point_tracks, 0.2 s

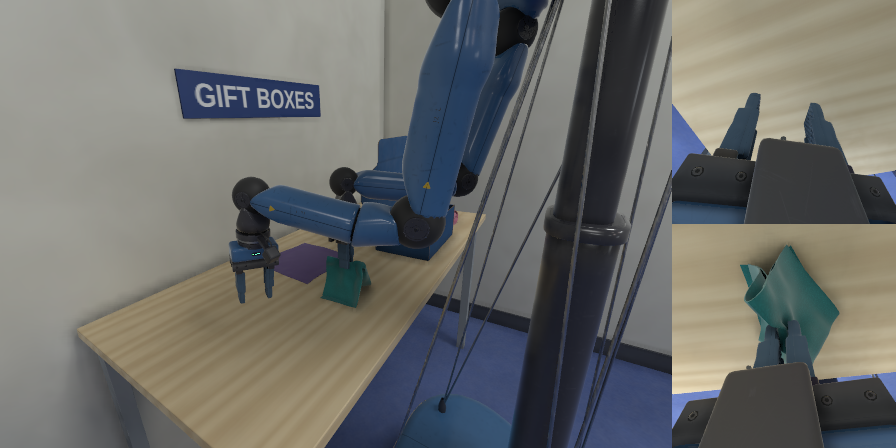R 28 106 860, 3 95 30, 53 -28 80, 10. L -180 154 694, -6 94 34, 90 -10 42, 48. Base. Camera 471, -4 -95 -31
0: (344.2, 219.9, 0.823)
1: (342.4, 263.6, 0.848)
2: (347.9, 259.5, 0.872)
10: (252.6, 242.6, 0.653)
11: (269.5, 289.1, 0.709)
12: (238.4, 295.0, 0.680)
base: (0.000, 0.000, 0.000)

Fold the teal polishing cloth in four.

0: (346.3, 210.8, 0.821)
1: (344.9, 254.5, 0.848)
2: (349.6, 251.2, 0.868)
10: (252.8, 242.5, 0.653)
11: (269.6, 289.0, 0.709)
12: (238.5, 294.9, 0.680)
